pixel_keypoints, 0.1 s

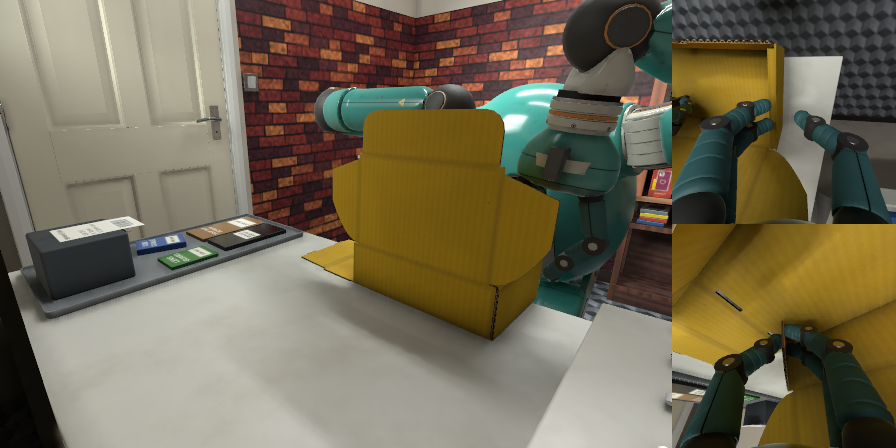R 76 55 565, -36 92 19, 19 27 -94, 0, tips 0 -8 146, 12 8 147, -12 8 146. L 229 41 423, -7 92 39, 67 33 -66, 24, tips 0 20 145, 12 -22 149, -12 -19 147. Base. Camera 252, -2 -96 -30

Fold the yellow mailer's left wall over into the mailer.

R579436502545542503551551496t500498499i500503499m500504500 L724378504710545504676525497t500498500i500504499m500503500 B500500500
